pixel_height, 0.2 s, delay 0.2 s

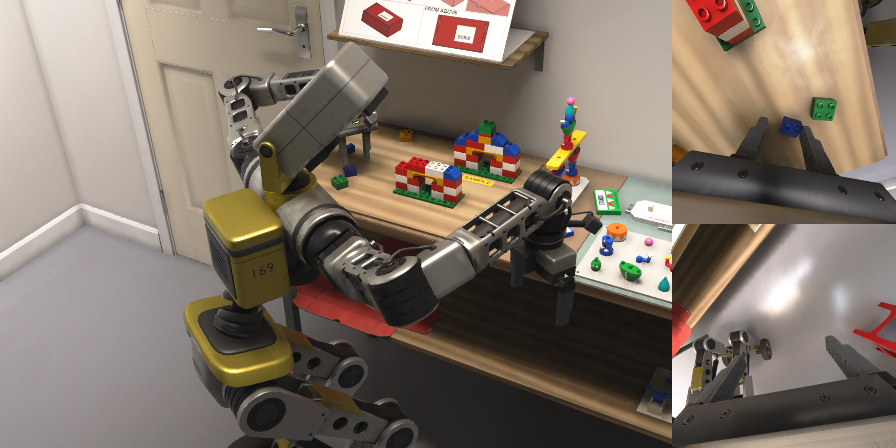R 274 915 1119, 0 100 0, 45 0 -89, 110. L -28 1013 1826, 1 100 0, -95 1 -31, 46. Base. Camera 1074, -4 55 83, 100 8 0

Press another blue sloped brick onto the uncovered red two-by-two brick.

R538297159500500500500 L347157055500510501500 B500500500
